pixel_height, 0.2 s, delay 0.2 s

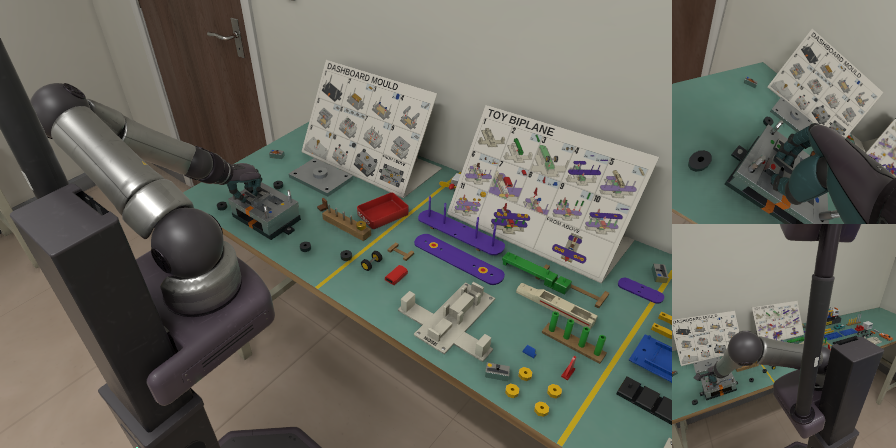R -311 859 1212, 5 99 13, 64 -13 76, 18, tips 16 31 124, 23 64 126, 6 64 126, -10 43 56, -22 42 51. Base. Camera 941, -5 63 78, 100 8 0

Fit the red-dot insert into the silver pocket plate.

R248194080490505505485t501525490i498484495m499487494r500500500l501499501 B500500500
